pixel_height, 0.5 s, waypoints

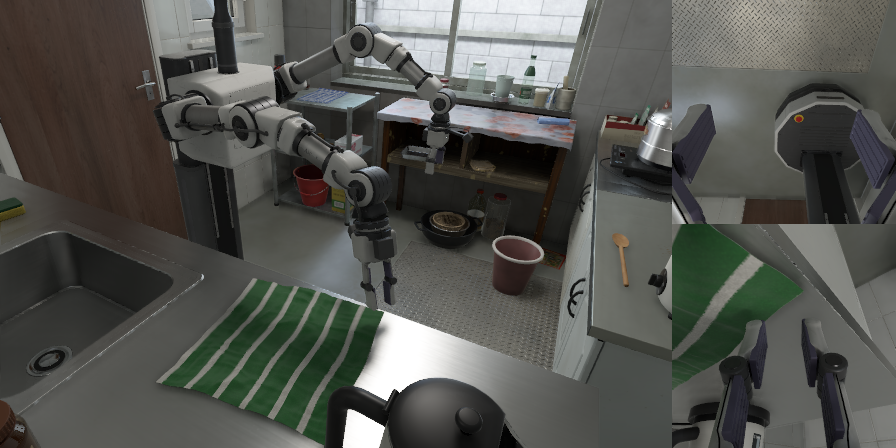R 90 532 633, 13 94 -31, 91 0 41, 26. L 329 537 1302, 0 100 0, -48 0 -88, 96. Camera 582, 0 50 87, 100 -1 0

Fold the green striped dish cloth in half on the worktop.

R376309017504499502500 L433167046500500500500
